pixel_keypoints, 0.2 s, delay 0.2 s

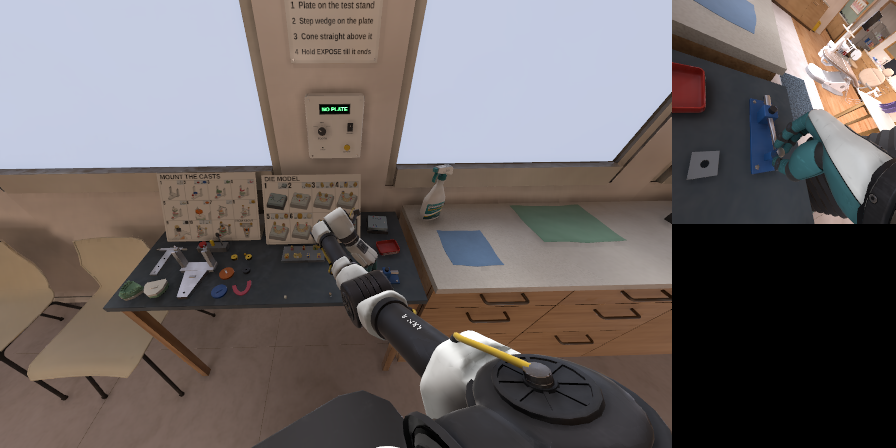R 106 163 825, 0 75 66, 86 33 -38, 11, tips 15 32 125, 24 58 126, 7 58 126, -10 40 66, -21 39 60. Base. Head -26 41. Camera 729, 0 -76 -66

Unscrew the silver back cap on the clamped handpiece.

R531531502525563498529566504t502522493i498492497m499491495r500500496l501500497 B500500500 E500500
